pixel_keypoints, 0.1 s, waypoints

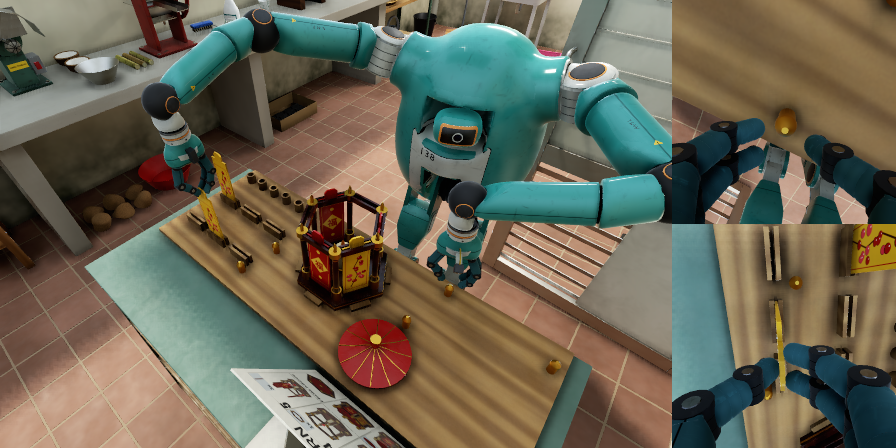R -334 -89 918, 6 67 74, 65 -59 48, 2, tips 0 -12 146, 12 8 147, -12 8 147. L 269 124 861, 9 72 69, -95 -14 27, 29, tips 0 24 145, 12 -22 146, -12 -22 147. Base. Camera 776, -2 -71 -70

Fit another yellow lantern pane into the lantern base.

R347386500362448502367442498t500517493i500491496m500489495 L622525500602575501627581499t500499500i500500500m500500500 B499500500
